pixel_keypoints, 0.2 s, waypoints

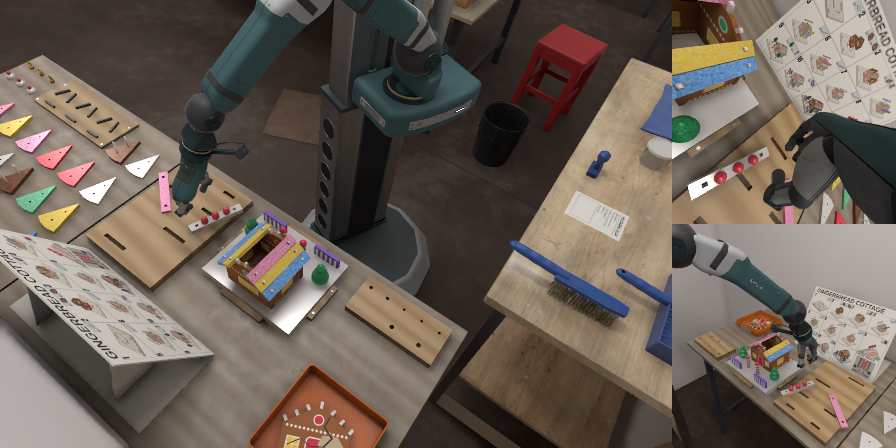R -318 -57 1052, -9 29 95, -52 80 -29, 20, tips 17 23 106, 17 72 108, 7 44 74. Base. Camera 941, 7 -61 -79

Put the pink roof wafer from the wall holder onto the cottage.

R340422526360447523346467520t500500500i500500500m500500499 B500500500
